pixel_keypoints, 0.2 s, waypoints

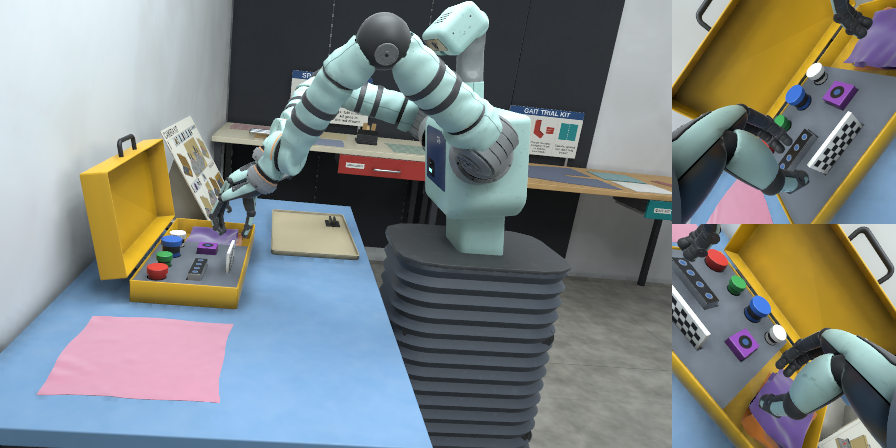R -227 -37 1326, -11 95 28, -97 -4 -24, 33, tips 13 17 104, 18 62 105, 4 62 105. L -211 13 1160, -12 95 27, 98 15 -10, 33, tips 13 -17 104, 17 -62 105, 3 -62 105. Base. Camera 488, 11 -96 -28

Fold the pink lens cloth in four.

R408403492418480490393477493t500500500i500500500m500500500 L400427481410517484381511479t500500500i500500500m500500500 B500500500
